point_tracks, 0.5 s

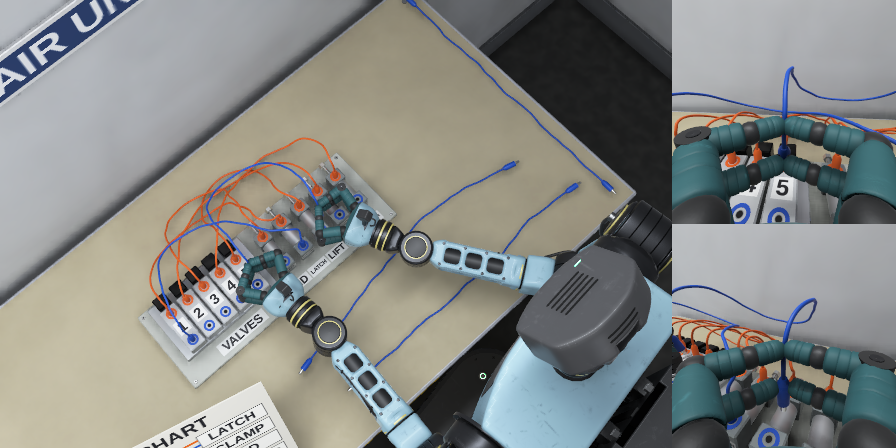R -46 -35 1675, -91 -38 16, 41 -88 25, 0, tips 19 -6 109, 19 7 109, -19 11 108, -19 -12 108. L -176 74 1643, -74 -62 25, 67 -71 24, 0, tips 19 7 109, 19 -6 109, -19 -7 107, -19 7 107. Base. Camera 1703, -4 -33 -94
0: (367.6, 228.4, 1.656)
1: (309.7, 209.4, 1.672)
2: (314.0, 200.6, 1.677)
3: (0.019, -0.006, 0.109)
4: (0.019, 0.007, 0.109)
5: (-0.019, 0.011, 0.108)
6: (-0.019, -0.012, 0.108)
10: (289.5, 301.1, 1.613)
11: (247.8, 257.5, 1.645)
12: (240.6, 264.9, 1.641)
13: (0.019, 0.007, 0.109)
14: (0.019, -0.006, 0.109)
15: (-0.019, -0.007, 0.107)
16: (-0.019, 0.007, 0.107)
base: (0.000, 0.000, 0.000)

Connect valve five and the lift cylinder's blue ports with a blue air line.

0: (365.6, 242.4, 1.670)
1: (309.8, 219.7, 1.689)
2: (314.7, 211.2, 1.694)
3: (0.019, -0.004, 0.107)
4: (0.019, 0.002, 0.106)
5: (-0.019, 0.007, 0.106)
6: (-0.019, -0.008, 0.106)
10: (294.8, 306.4, 1.628)
11: (250.0, 267.5, 1.663)
12: (243.6, 275.5, 1.659)
13: (0.019, 0.003, 0.107)
14: (0.019, -0.001, 0.106)
15: (-0.019, -0.005, 0.106)
16: (-0.019, 0.005, 0.106)
